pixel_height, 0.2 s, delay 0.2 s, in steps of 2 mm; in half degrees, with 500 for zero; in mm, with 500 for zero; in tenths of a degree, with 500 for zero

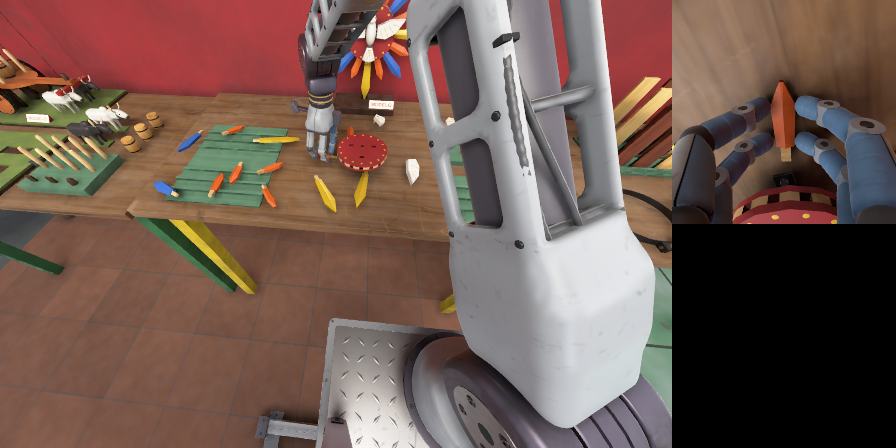R -40 442 568, -2 100 -1, 35 2 93, 20, tips 18 -18 146, 18 18 147, -18 18 147, -18 -18 146. Base. Camera 1299, 0 83 56, 100 0 0

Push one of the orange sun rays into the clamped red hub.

R322151428500500500492t500506498i500489496m500489496r500513497 B500500500
